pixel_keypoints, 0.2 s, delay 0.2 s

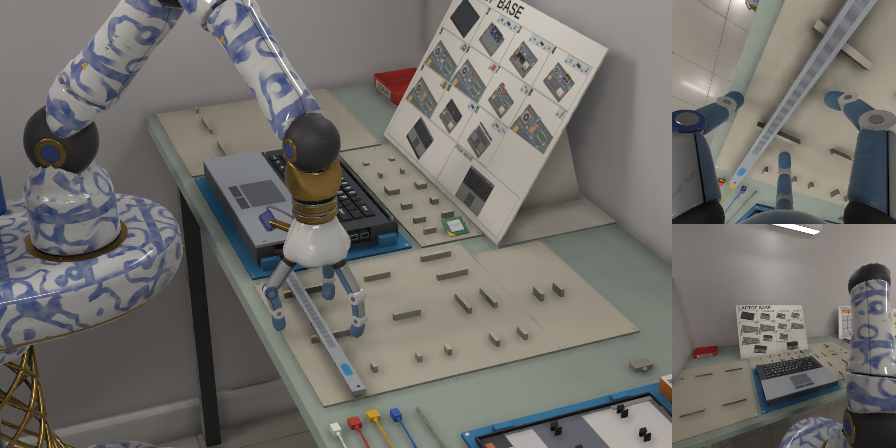R -22 121 1541, 4 89 45, 94 -18 28, 103, tips 0 -58 146, 50 29 147, -54 32 147. Base. Camera 832, -3 -89 -46

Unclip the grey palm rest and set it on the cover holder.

R477464493437589497520569494t500500500i500500500m502498500 B500500500
